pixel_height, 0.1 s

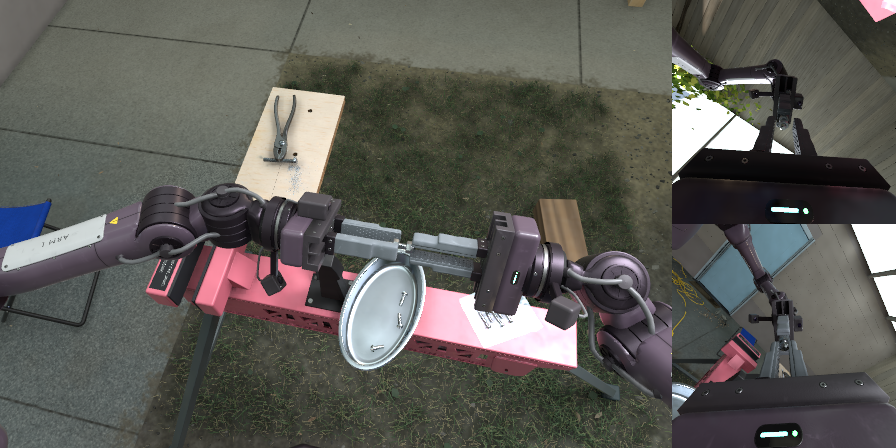R 72 508 248, -97 0 23, 12 -84 53, 12. L 34 509 257, 97 -1 -23, 19 56 80, 25. Camera 878, -5 87 49, 100 6 0

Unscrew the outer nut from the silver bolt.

R420249370445500513488 L389243369556500487500
